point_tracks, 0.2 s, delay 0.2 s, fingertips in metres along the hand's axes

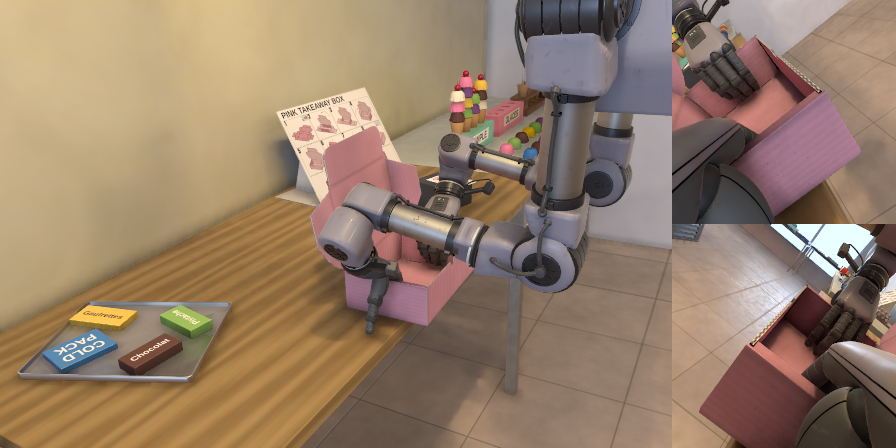R 236 76 1353, 0 96 27, -49 24 -84, 19, tips 15 25 125, 22 60 126, 5 59 126, -12 59 122, -30 56 110. L 92 168 1158, 5 93 36, -52 34 -79, 96, tips 15 12 123, 26 -106 124, 5 -110 124, -16 -107 122, -40 -102 103. Base. Camera 1387, -6 -93 -37
0: (445.1, 204.8, 1.321)
1: (445.5, 255.2, 1.370)
2: (439.4, 260.3, 1.337)
3 thumb: (0.015, 0.025, 0.125)
4 index: (0.022, 0.060, 0.126)
5 middle: (0.005, 0.059, 0.126)
6 ring: (-0.012, 0.059, 0.122)
7 little: (-0.030, 0.056, 0.110)
10: (382.3, 254.0, 1.114)
11: (369.5, 326.6, 1.112)
12: (397.4, 298.7, 1.203)
13 thumb: (0.015, 0.012, 0.123)
14 index: (0.026, -0.106, 0.124)
15 middle: (0.005, -0.110, 0.124)
16 ring: (-0.016, -0.107, 0.122)
17 little: (-0.040, -0.102, 0.103)
base: (0.000, 0.000, 0.000)

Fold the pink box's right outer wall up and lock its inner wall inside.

0: (446.9, 203.2, 1.329)
1: (445.1, 255.5, 1.365)
2: (442.2, 257.6, 1.348)
3 thumb: (0.018, 0.055, 0.114)
4 index: (0.021, 0.045, 0.120)
5 middle: (0.005, 0.052, 0.122)
6 ring: (-0.012, 0.055, 0.120)
7 little: (-0.030, 0.055, 0.109)
10: (382.9, 254.3, 1.115)
11: (369.9, 326.9, 1.112)
12: (397.8, 299.3, 1.204)
13 thumb: (0.015, 0.013, 0.123)
14 index: (0.026, -0.106, 0.125)
15 middle: (0.005, -0.104, 0.126)
17 little: (-0.040, -0.104, 0.102)
